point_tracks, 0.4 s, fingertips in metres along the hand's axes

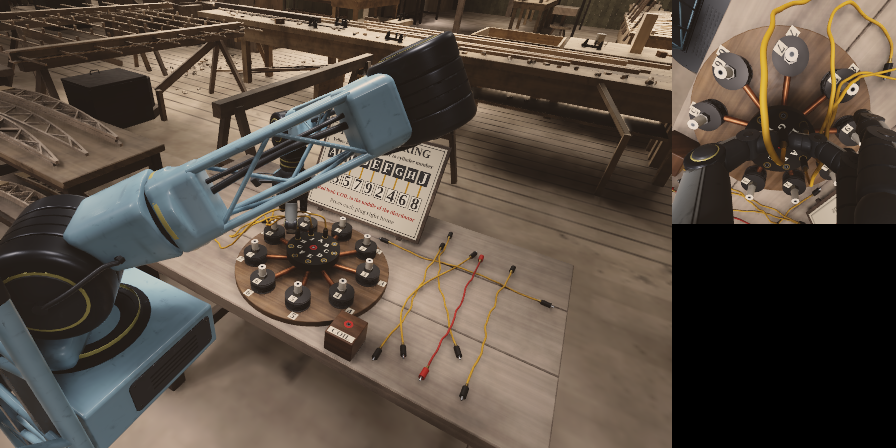R -120 4 1073, -6 82 56, -6 -56 82, 7, tips 0 -17 158, 30 99 175, 0 13 160, -30 95 176. Base. Camera 1621, 6 -82 -56
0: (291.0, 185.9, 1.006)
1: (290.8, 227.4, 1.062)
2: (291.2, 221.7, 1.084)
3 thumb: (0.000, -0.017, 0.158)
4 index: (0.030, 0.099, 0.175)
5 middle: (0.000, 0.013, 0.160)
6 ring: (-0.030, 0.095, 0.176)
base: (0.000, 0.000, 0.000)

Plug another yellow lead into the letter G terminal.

0: (291.2, 195.1, 1.021)
1: (291.2, 234.7, 1.080)
2: (291.4, 230.5, 1.097)
3 thumb: (0.000, -0.001, 0.147)
5 middle: (0.000, -0.015, 0.141)
6 ring: (-0.030, 0.095, 0.175)
